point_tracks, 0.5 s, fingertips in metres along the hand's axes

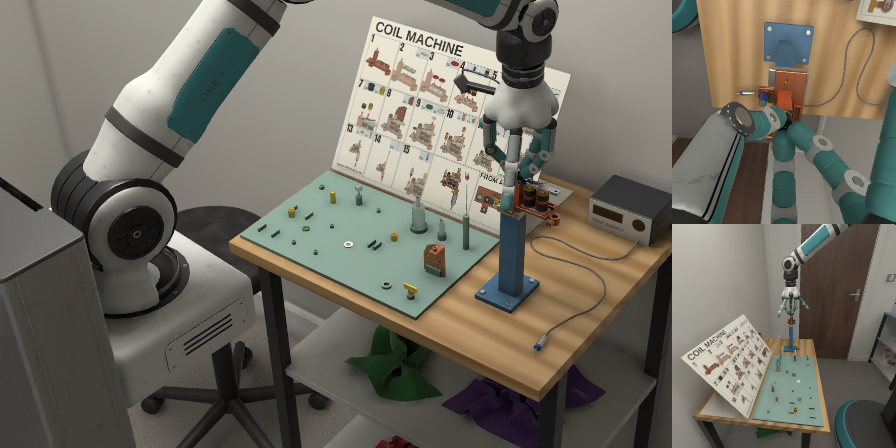R 274 -85 1636, 7 81 59, 100 -7 -2, 6, tips 0 -11 147, 112 -37 130, 6 9 146, -6 9 147, -111 -36 131. Base. Camera 1162, -6 -80 -59
0: (521.0, 96.1, 1.566)
1: (509.6, 166.9, 1.637)
2: (526.9, 165.7, 1.636)
3 thumb: (0.000, -0.011, 0.147)
4 index: (0.112, -0.037, 0.130)
5 middle: (0.006, 0.009, 0.146)
6 ring: (-0.006, 0.009, 0.147)
7 little: (-0.111, -0.036, 0.131)
base: (0.000, 0.000, 0.000)

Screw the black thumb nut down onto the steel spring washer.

0: (521.1, 97.5, 1.566)
1: (513.1, 164.2, 1.645)
2: (523.0, 171.1, 1.628)
4 index: (0.113, -0.037, 0.129)
5 middle: (0.005, 0.007, 0.146)
6 ring: (-0.005, 0.006, 0.146)
7 little: (-0.113, -0.037, 0.128)
